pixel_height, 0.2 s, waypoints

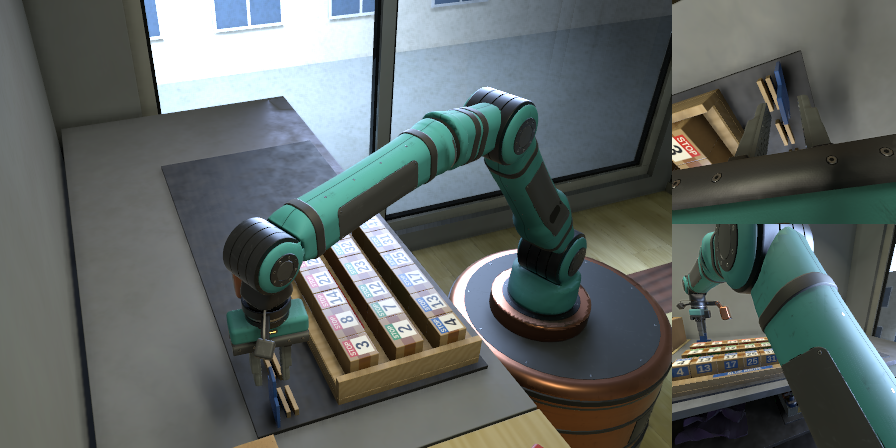R -95 752 702, 0 100 0, -96 0 -28, 31. Camera 852, 0 56 83, 100 0 0

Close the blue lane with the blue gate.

R271377090
